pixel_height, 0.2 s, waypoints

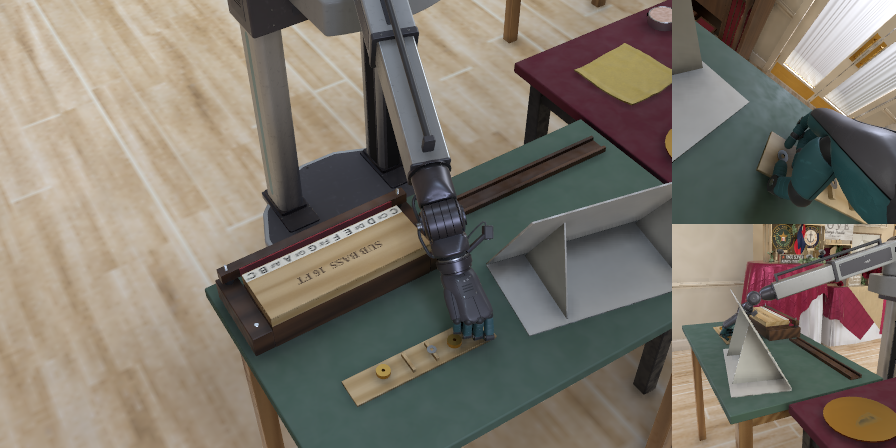R 174 1329 1013, 0 100 -1, 36 -1 -93, 6, tips 18 30 104, 18 65 105, 6 36 87, -9 31 78, -18 32 70. Base. Camera 1334, -5 71 70, 100 7 0

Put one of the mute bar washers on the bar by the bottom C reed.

R474331002500500500501t500500499i500500501m501500500r500500499l500500501 B500500500
